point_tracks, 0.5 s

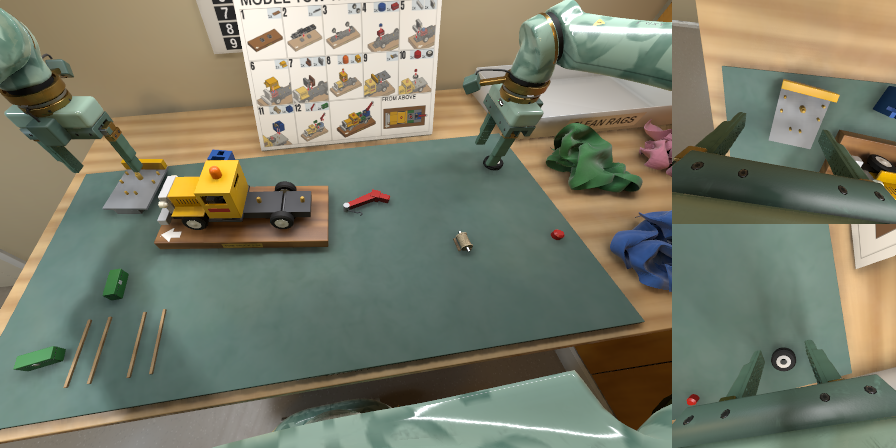R 322 -159 582, 0 57 82, -4 -82 57, 57. L -429 -110 507, 0 57 82, 100 -1 1, 101. Base. Head -10 55. Camera 435, 0 -57 -82
0: (517.0, 94.1, 0.483)
1: (493.2, 160.7, 0.559)
2: (480.3, 136.7, 0.604)
10: (48.0, 103.1, 0.408)
11: (136.6, 163.3, 0.507)
12: (70.4, 163.9, 0.506)
base: (0.000, 0.000, 0.000)
head: (-0.174, 0.958)

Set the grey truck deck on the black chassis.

0: (516.1, 93.4, 0.481)
1: (492.5, 160.4, 0.558)
2: (479.5, 136.3, 0.602)
10: (45.5, 104.1, 0.408)
11: (134.8, 164.0, 0.507)
12: (68.7, 164.7, 0.506)
base: (0.002, -0.011, -0.029)
